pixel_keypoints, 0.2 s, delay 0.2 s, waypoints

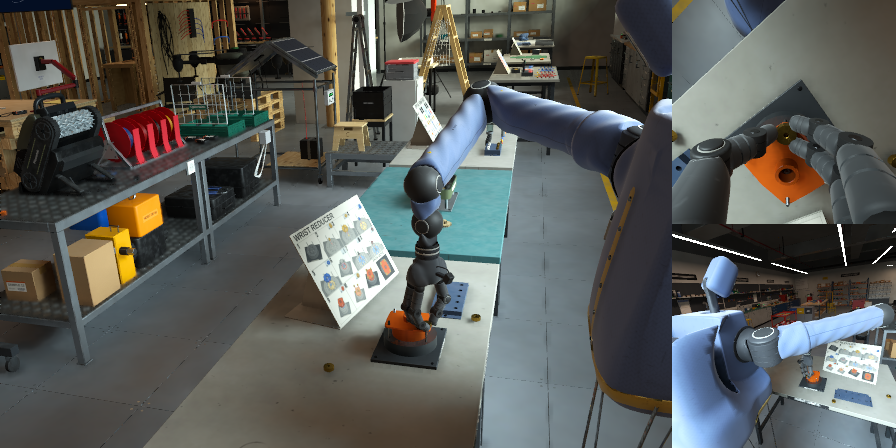R 232 245 1575, 5 94 33, -85 21 -48, 13, tips 0 -19 177, 15 16 178, -15 17 178. Base. Camera 871, -5 -94 -33

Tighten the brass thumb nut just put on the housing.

R588577499592641495585642504t500510496i500494498m500493497 B500500500
